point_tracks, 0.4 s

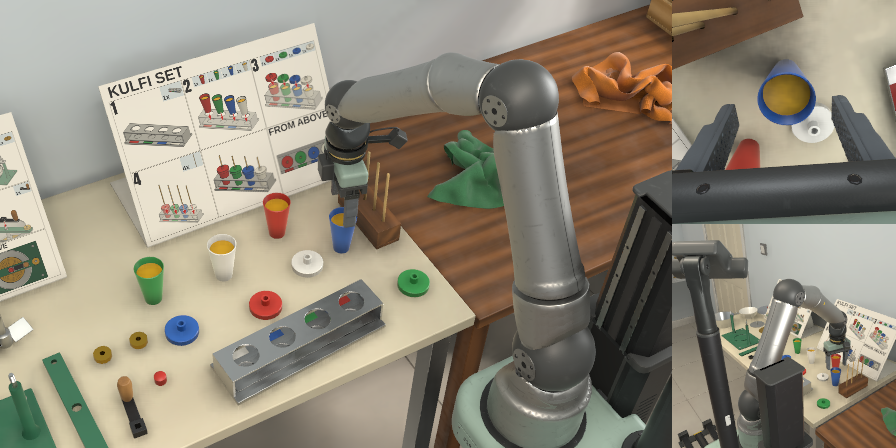R 13 -35 1688, -4 69 72, 25 70 -66, 72. Base. Camera 1299, 4 -69 -72
0: (345.3, 152.0, 1.601)
1: (335.6, 185.2, 1.718)
2: (349.3, 221.5, 1.657)
base: (0.000, 0.000, 0.000)

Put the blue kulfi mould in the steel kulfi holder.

0: (345.1, 156.1, 1.604)
1: (335.4, 189.1, 1.721)
2: (349.1, 225.4, 1.660)
